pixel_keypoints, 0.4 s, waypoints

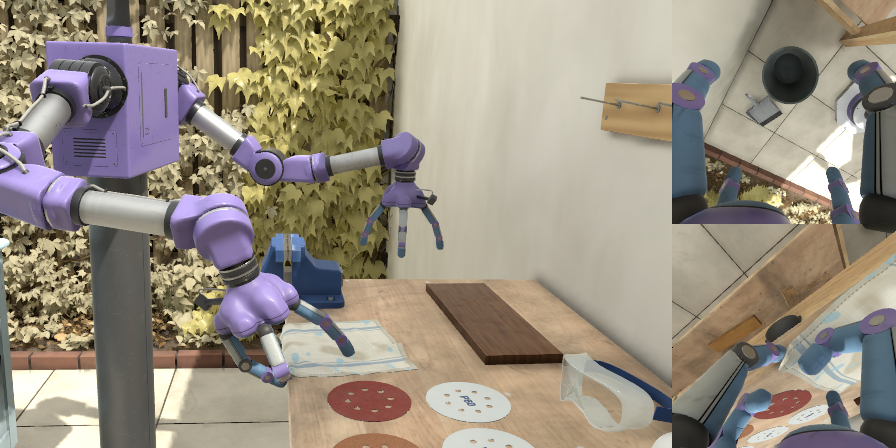R -83 245 1059, 33 90 29, 91 -38 15, 98, tips 0 -7 177, 34 0 133, 0 110 179, -34 0 132. L 191 53 1902, -3 98 22, -10 22 -97, 195, tips 0 110 179, 110 0 179, 0 -110 179, -110 0 179. Camera 1354, 3 -98 -22

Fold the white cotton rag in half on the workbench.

R427616498416733497482694498t500500500i500500500m500500500r500500500 L566465500
